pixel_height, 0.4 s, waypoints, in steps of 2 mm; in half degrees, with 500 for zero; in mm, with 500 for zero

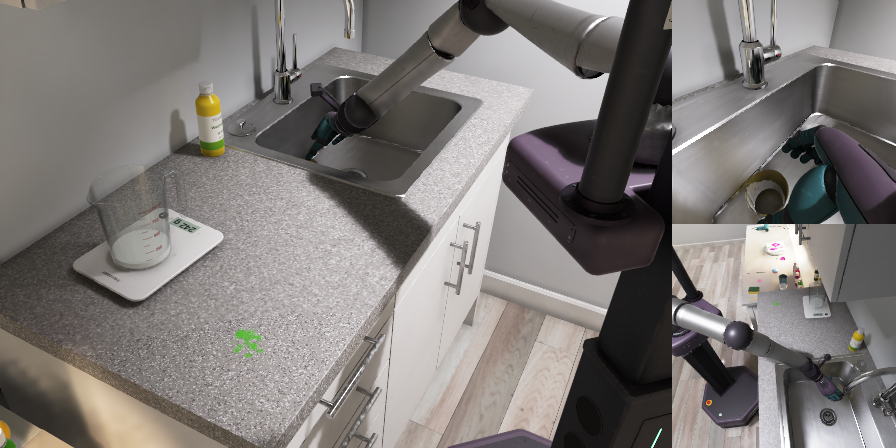R -45 769 1380, -55 83 9, 16 0 99, 83, tips 15 -2 125, 21 96 126, 4 96 125, -13 96 122, -28 97 106. Camera 1642, 1 59 81, 100 -1 0

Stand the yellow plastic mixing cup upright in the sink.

R322115481499500500501t500499500i500501500m500500500r500500500l500500500
